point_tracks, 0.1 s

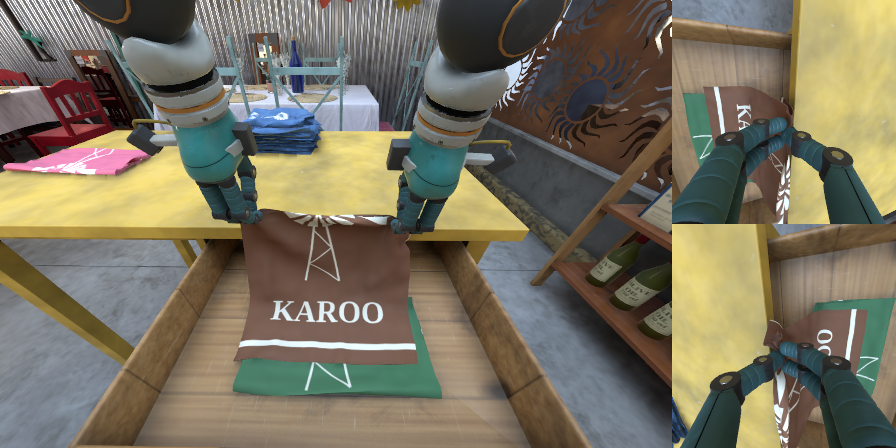R 102 -7 337, -1 57 82, -2 82 -57, 0, tips 0 -8 146, 12 4 146, -12 4 147. L -129 -22 331, 0 57 82, 4 -82 57, 0, tips 0 5 146, 12 -5 146, -12 -6 147. Base. Head 0 38. Camera 1053, 0 -79 -62
0: (432.2, 152.4, 0.238)
1: (402.2, 213.2, 0.342)
2: (404.2, 224.0, 0.331)
3: (0.000, -0.008, 0.146)
4: (0.012, 0.004, 0.146)
5: (-0.012, 0.004, 0.147)
10: (210.7, 135.3, 0.233)
11: (249.6, 202.6, 0.337)
12: (246.1, 213.2, 0.325)
13: (0.000, 0.005, 0.146)
14: (0.012, -0.005, 0.146)
15: (-0.012, -0.006, 0.147)
base: (0.000, 0.000, 0.000)
head: (0.000, 0.665)

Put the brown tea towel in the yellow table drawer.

0: (426.4, 166.4, 0.251)
1: (399.2, 219.8, 0.357)
2: (400.9, 230.5, 0.346)
3: (0.000, 0.018, 0.130)
4: (0.012, -0.014, 0.136)
5: (-0.012, -0.016, 0.136)
10: (217.1, 151.1, 0.248)
11: (253.3, 209.8, 0.353)
12: (250.1, 220.4, 0.342)
13: (0.000, -0.021, 0.129)
14: (0.012, 0.014, 0.136)
15: (-0.012, 0.015, 0.135)
head: (0.000, 0.662)
